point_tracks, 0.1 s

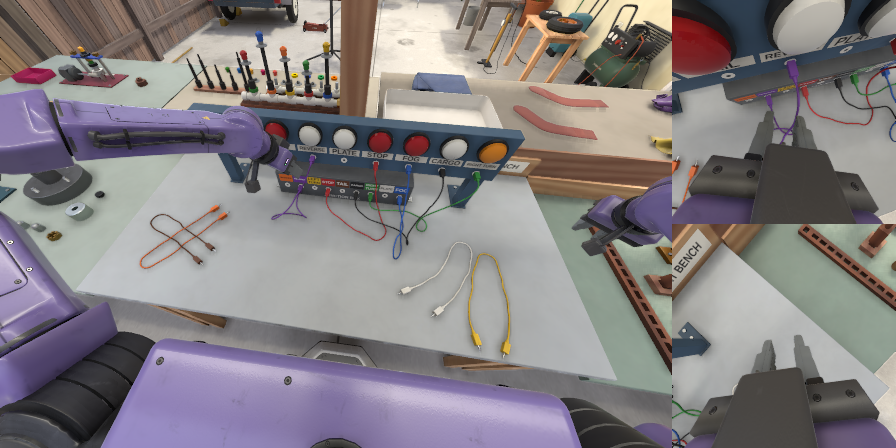R 591 13 522, 36 20 91, 68 61 -40, 29. L -123 -151 628, 28 12 95, 84 45 -30, 29. Base. Head 7 56. Camera 623, 0 -56 -83
0: (632.4, 217.2, 0.412)
1: (577.1, 222.1, 0.532)
2: (601.2, 235.2, 0.512)
10: (266.6, 151.0, 0.514)
11: (298.0, 172.5, 0.621)
12: (284.3, 165.9, 0.635)
base: (0.000, 0.000, 0.000)
head: (0.123, 0.979)

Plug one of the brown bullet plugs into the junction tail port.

0: (632.4, 217.2, 0.412)
1: (577.0, 222.2, 0.532)
2: (601.2, 235.2, 0.512)
10: (241.0, 159.7, 0.504)
11: (279.4, 183.9, 0.603)
12: (268.9, 174.5, 0.623)
